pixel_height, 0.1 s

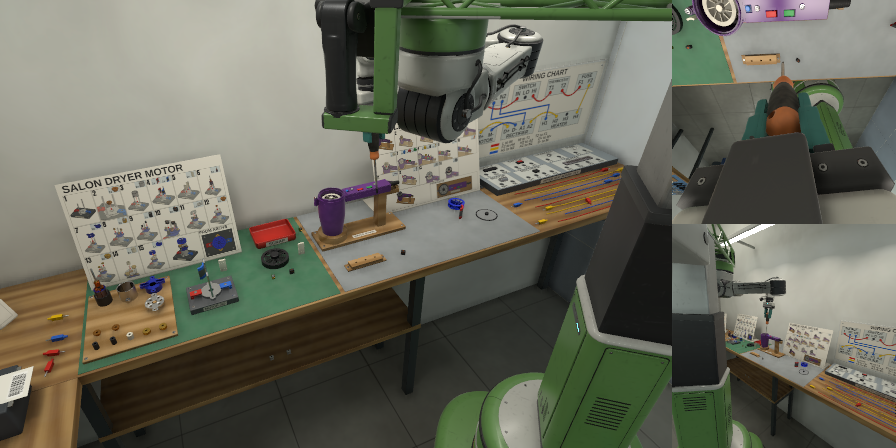R 88 443 1096, 8 99 -13, 85 0 52, 33. Base. Camera 793, -2 55 84, 100 3 0

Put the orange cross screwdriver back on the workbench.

R392137342496481497496
